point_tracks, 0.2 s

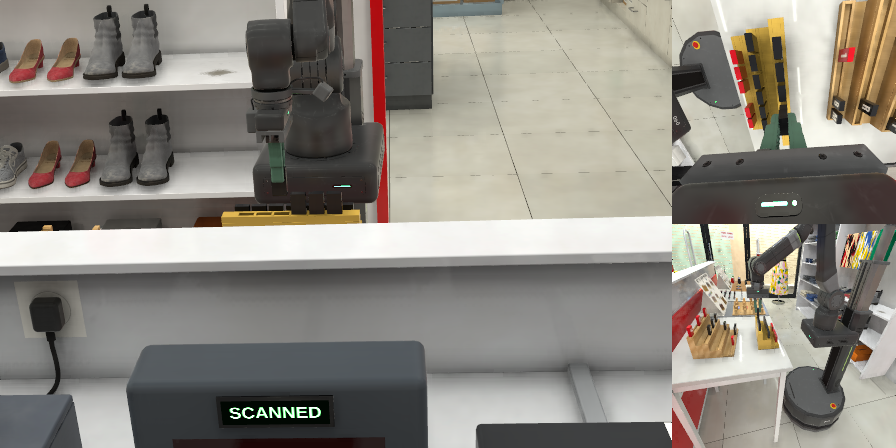R -98 -87 1656, 5 92 40, -8 40 -91, 11. Base. Camera 751, -5 -92 -40
0: (272.2, 104.2, 1.608)
1: (278.6, 168.9, 1.670)
2: (276.2, 175.3, 1.642)
base: (0.000, 0.000, 0.000)

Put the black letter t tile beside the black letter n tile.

0: (273.2, 116.2, 1.617)
1: (279.3, 180.5, 1.677)
2: (277.2, 186.2, 1.652)
